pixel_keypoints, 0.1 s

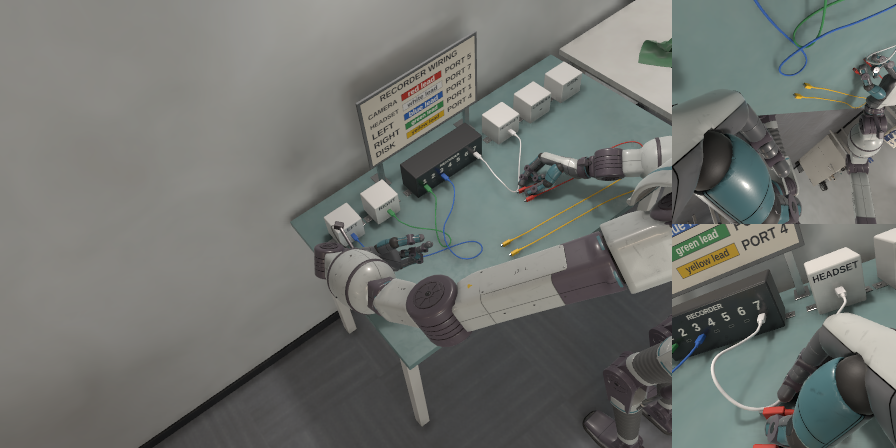R 597 -119 1908, -62 64 46, -30 -73 62, 8, tips 24 38 153, 24 79 155, 9 55 93. L 228 50 1618, 82 -37 -45, -58 -44 -69, 11, tips 21 -36 153, 23 -80 155, 9 -54 93. Base. Camera 1560, -19 -59 -79

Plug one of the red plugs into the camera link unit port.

R717405502690448504686441501t496501500i500497500m500500500 L546550500582524502586529499t500499500m500500500 B500500500
